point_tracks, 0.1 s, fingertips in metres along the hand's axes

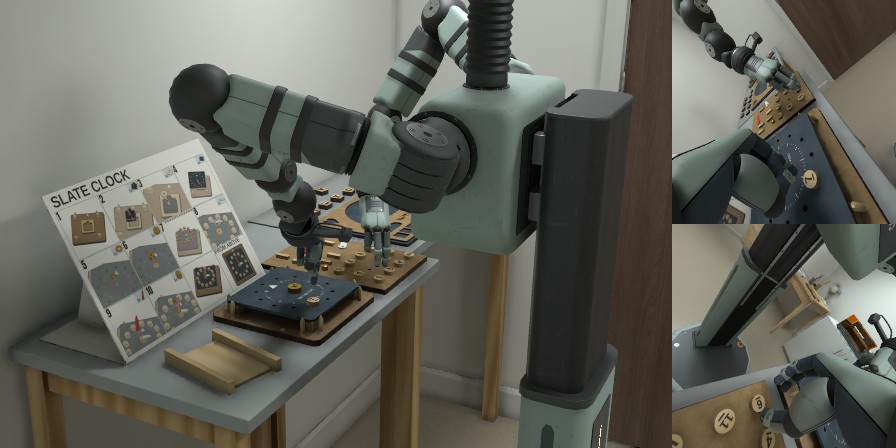R 85 63 1832, 0 94 33, 2 33 -94, 30, tips 12 18 104, 20 60 106, 6 61 106, -8 34 55. L -41 97 1668, -1 94 34, -15 33 -93, 0, tips 18 -37 67, 14 -41 105, 5 -36 62, -8 -34 55. Base. Camera 741, 0 -94 -34
0: (380.0, 196.0, 1.792)
1: (378.6, 251.0, 1.856)
2: (380.1, 260.5, 1.808)
3 thumb: (0.012, 0.018, 0.104)
4 index: (0.020, 0.060, 0.106)
5 middle: (0.006, 0.061, 0.106)
6 ring: (-0.008, 0.034, 0.055)
10: (311.8, 213.6, 1.628)
11: (310.8, 280.7, 1.659)
12: (312.7, 276.3, 1.678)
13 thumb: (0.018, -0.037, 0.067)
14 index: (0.014, -0.041, 0.105)
15 middle: (0.005, -0.036, 0.062)
16 ring: (-0.008, -0.034, 0.055)
base: (0.000, 0.000, 0.000)

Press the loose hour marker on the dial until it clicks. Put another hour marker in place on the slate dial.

0: (380.0, 203.6, 1.797)
1: (377.6, 258.0, 1.861)
2: (381.3, 267.8, 1.814)
4 index: (0.020, 0.061, 0.106)
5 middle: (0.005, 0.060, 0.105)
10: (311.7, 213.7, 1.627)
11: (310.7, 280.8, 1.659)
12: (312.6, 276.3, 1.677)
14 index: (0.014, -0.040, 0.105)
16 ring: (-0.008, -0.034, 0.056)
